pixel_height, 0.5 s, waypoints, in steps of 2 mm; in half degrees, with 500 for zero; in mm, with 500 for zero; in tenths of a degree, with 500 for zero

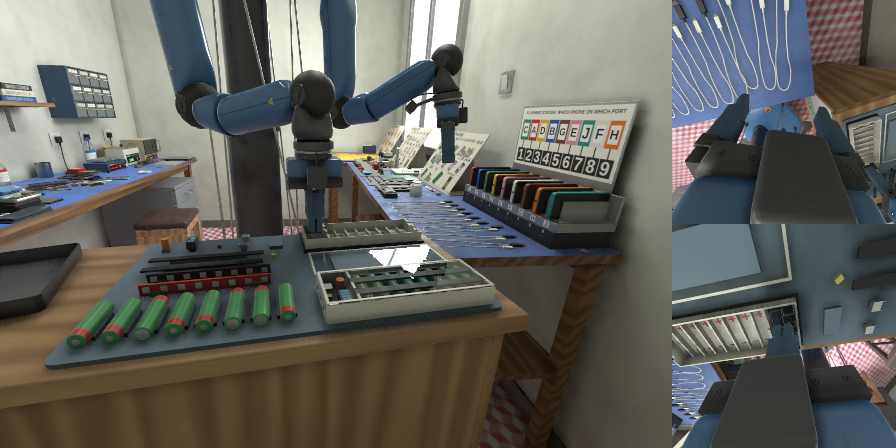R -38 191 546, 0 100 1, -98 0 -21, 3. L 290 95 803, 12 99 -9, -33 -4 -94, 94. Base. Camera 1102, 0 33 94, 100 -1 0

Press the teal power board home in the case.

R314223456500500500497 L447155504 B500500500
